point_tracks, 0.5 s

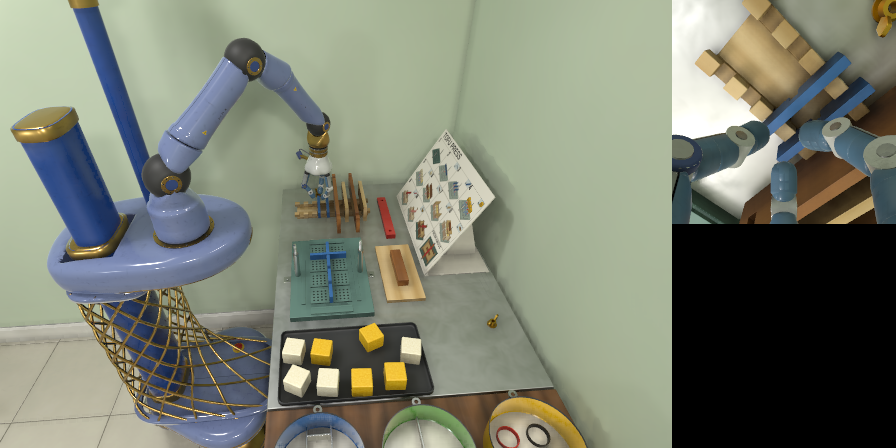R -60 -105 1354, -2 80 59, 95 -17 26, 24, tips 0 -20 147, 17 10 146, -17 10 146. Base. Camera 817, -2 -80 -60
0: (317.5, 161.1, 1.283)
1: (311.5, 193.4, 1.348)
2: (323.7, 191.5, 1.360)
3: (0.000, -0.020, 0.147)
4: (0.017, 0.010, 0.146)
5: (-0.017, 0.010, 0.146)
base: (0.000, 0.000, 0.000)

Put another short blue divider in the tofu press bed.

0: (318.6, 159.6, 1.333)
1: (312.3, 189.5, 1.406)
2: (324.6, 189.4, 1.408)
5: (-0.018, 0.010, 0.146)
